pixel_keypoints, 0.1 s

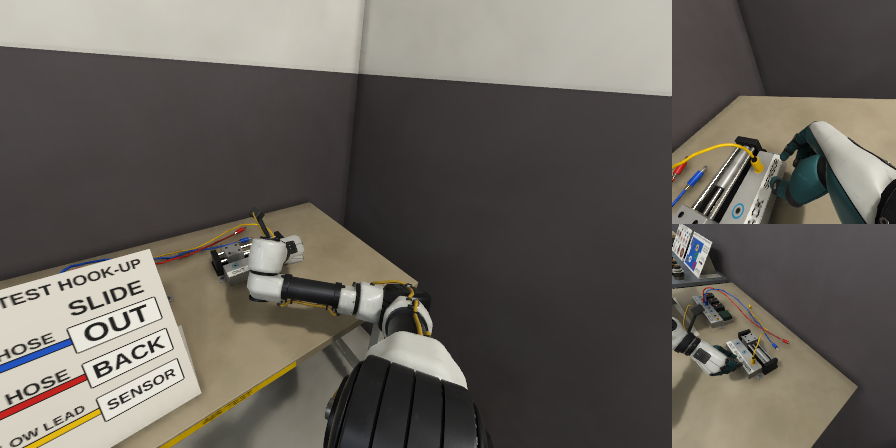R -171 80 765, -50 29 82, 78 -27 57, 14, tips 15 26 124, 15 67 125, 6 44 74, -10 40 66, -21 39 60. Base. Head -67 29. Camera 562, 6 -85 -52

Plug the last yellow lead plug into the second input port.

R449516459424537447437529461t499498500i500501500m500500499r500500500l500500500 B500500500 E501500
